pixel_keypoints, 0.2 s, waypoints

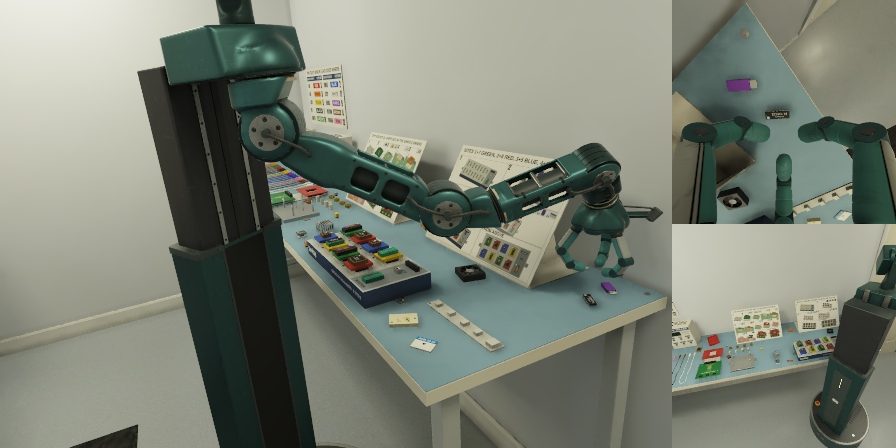R 524 96 887, 11 94 32, -70 30 -65, 35, tips 0 -26 137, 23 13 136, -22 13 136. Base. Camera 509, -11 -94 -32

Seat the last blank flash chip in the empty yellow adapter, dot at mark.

R761490503760566505751583500t500500500i500501500m500500500 B500500500
